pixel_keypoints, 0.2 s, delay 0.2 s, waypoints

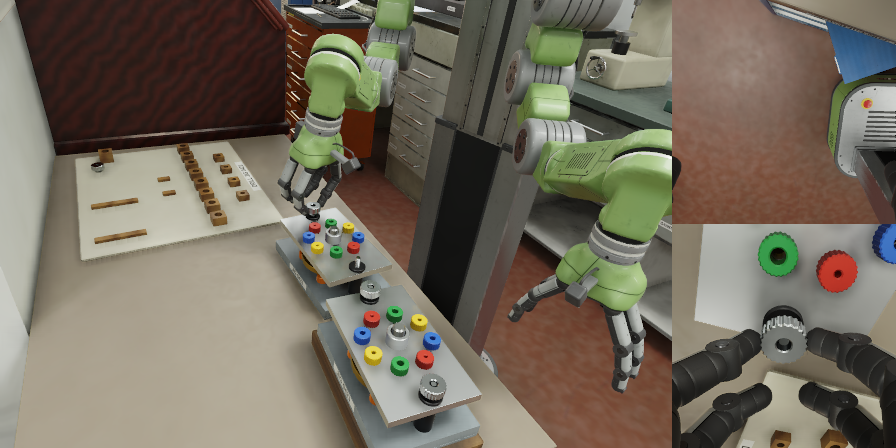R -54 -46 851, -20 75 63, -68 35 -64, 24, tips 18 -20 147, 18 20 147, -18 17 145, -18 -16 145. L 320 158 630, -7 84 54, -64 -45 63, 126, tips 18 74 147, 18 -74 147, -18 -74 147, -18 74 147. Base. Camera 520, 7 -84 -53

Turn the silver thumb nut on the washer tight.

R481378498477458494464463510t500501500i500499499m500499499r500501499 L764566501684624500786722500 B500500500
